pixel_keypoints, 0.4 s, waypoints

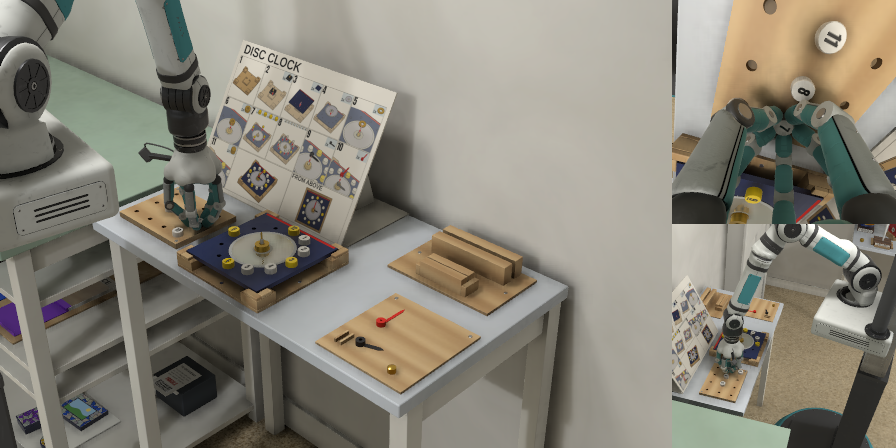R -259 -11 1839, 2 87 50, 97 -14 21, 17, tips 0 -16 146, 15 -5 146, 10 13 146, -10 13 147, -16 -5 146. Base. Camera 923, -1 -87 -49

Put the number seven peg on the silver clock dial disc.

R356393492356480494368478492t500512494i484506491m491487491r510487491l516506490 B500500500
